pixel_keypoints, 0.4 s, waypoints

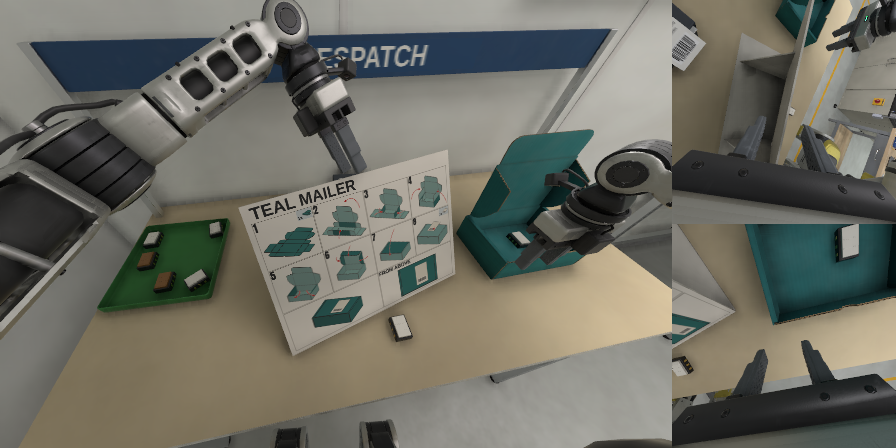R 396 71 443, 0 70 72, 98 -14 13, 48. L 26 -105 395, 48 79 38, 37 21 -90, 50. Base. Head -3 46. Camera 1310, 0 -70 -72

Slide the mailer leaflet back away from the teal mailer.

R746486498683556498713548498 L490341541533437539515435533 B500500500 E500500
